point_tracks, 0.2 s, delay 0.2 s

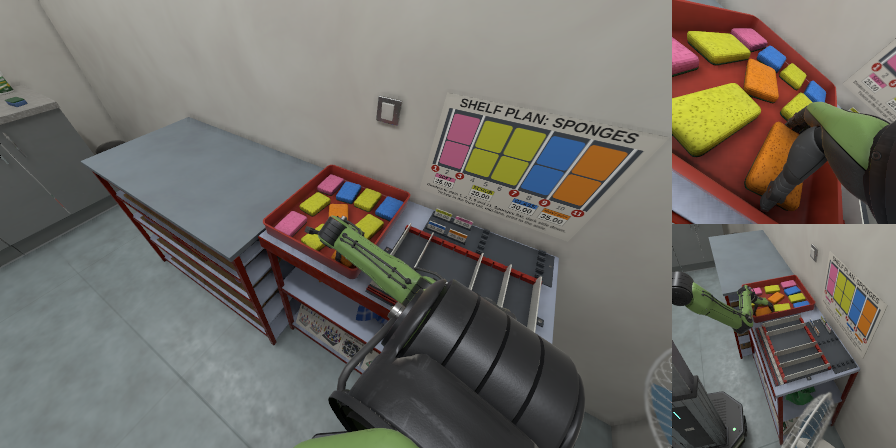R 35 86 885, 1 70 72, 48 -63 61, 96, tips 15 -14 122, 21 107 124, 4 107 125, -12 108 121. Base. Head -49 46. Camera 716, 0 -70 -72
0: (346.0, 223.8, 0.799)
1: (337.2, 260.9, 0.849)
2: (352.9, 237.2, 0.920)
3: (0.015, -0.014, 0.122)
4: (0.021, 0.107, 0.124)
5: (0.004, 0.107, 0.125)
6: (-0.012, 0.108, 0.121)
base: (0.000, 0.000, 0.000)
head: (-0.851, 0.798)

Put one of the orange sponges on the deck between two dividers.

0: (346.0, 222.4, 0.795)
1: (337.9, 258.9, 0.848)
2: (352.5, 236.8, 0.913)
3: (0.015, -0.008, 0.124)
4: (0.021, 0.105, 0.124)
5: (0.004, 0.106, 0.125)
6: (-0.012, 0.102, 0.122)
head: (-0.850, 0.798)
